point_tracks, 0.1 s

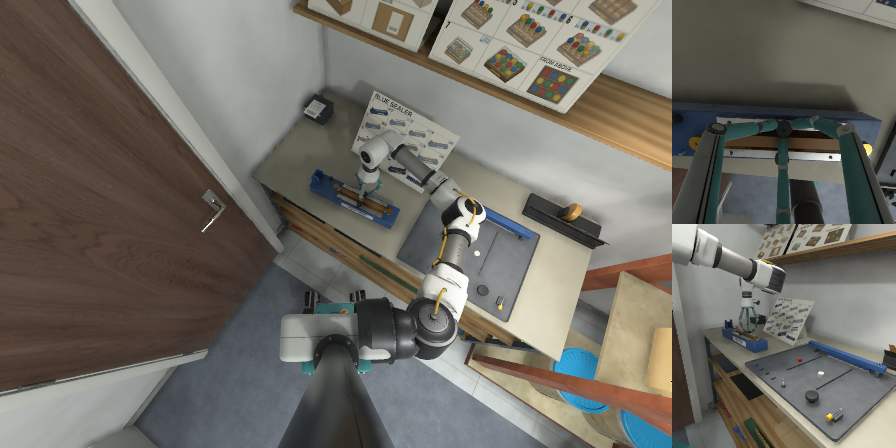R 130 -136 1145, 1 39 92, 58 75 -32, 26, tips 0 -18 197, 17 11 199, -18 9 199. Base. Camera 1104, 0 -36 -93
0: (366.8, 177.8, 1.035)
1: (360.9, 188.9, 1.153)
2: (367.2, 196.2, 1.138)
3: (0.000, -0.018, 0.197)
4: (0.017, 0.011, 0.199)
5: (-0.018, 0.009, 0.199)
base: (0.000, 0.000, 0.000)

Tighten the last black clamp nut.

0: (366.5, 178.1, 1.034)
1: (359.4, 191.1, 1.149)
2: (369.0, 194.1, 1.142)
3: (0.000, -0.017, 0.198)
